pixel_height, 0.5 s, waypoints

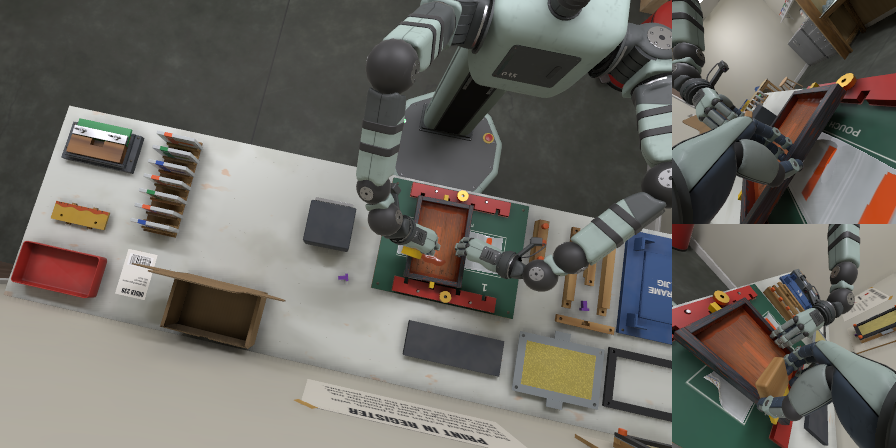R 207 986 122, 3 100 -3, 95 -4 -30, 44, tips 13 11 105, 17 67 105, 4 67 105, -11 58 102. L 337 1039 108, -23 96 13, 86 26 -44, 6, tips 15 -28 104, 20 -48 106, 3 -44 105, -10 -41 103. Base. Camera 1097, 1 99 16, 100 -1 0

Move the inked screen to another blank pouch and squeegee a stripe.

R417239111500500500485t502532492i500482497m499487497r500499500 L461248037502504510494t499473488i496520491m501508496r500505497
